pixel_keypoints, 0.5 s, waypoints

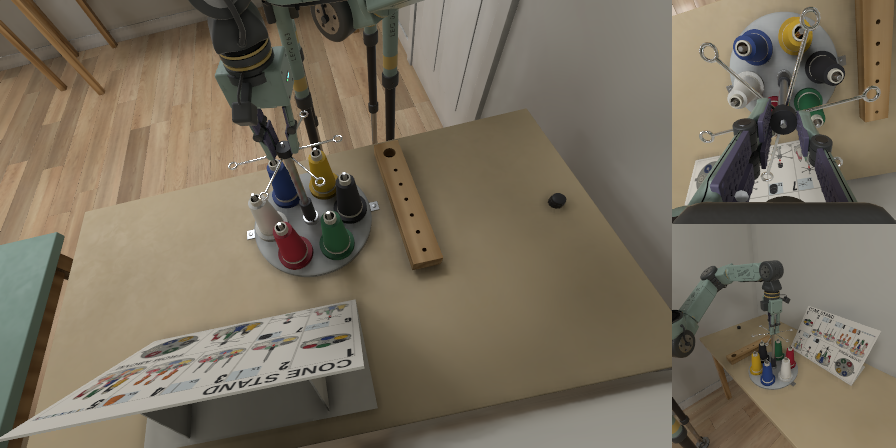R -89 -134 531, 13 48 87, 99 0 -15, 25. Base. Camera 646, -13 -48 -87

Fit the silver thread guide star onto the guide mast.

R422286507428380508464378504 B500500500
